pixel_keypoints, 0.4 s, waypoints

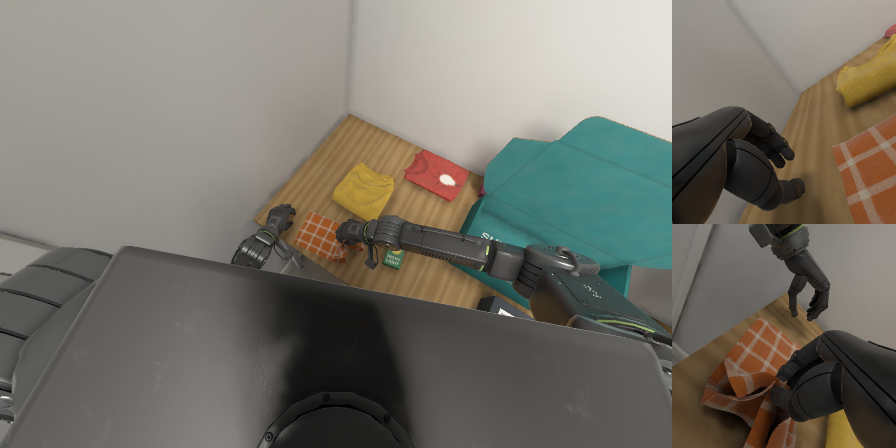R 31 56 704, -5 39 92, -88 -45 15, 0, tips 14 38 102, 17 50 105, 3 49 105, -11 45 102, -23 46 92. L -150 -20 759, 20 -4 98, -19 98 8, 19, tips 13 -23 104, 17 -55 105, 4 -55 105, -10 -55 102, -23 -58 92. Base. Camera 1537, 0 -41 -91

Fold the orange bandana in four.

R500494502501519500496516501t501511495i499490496m500496498r500500500l500501500 L439491501454500501456479500t500500500i500501500m499500500r500500500 B501500500
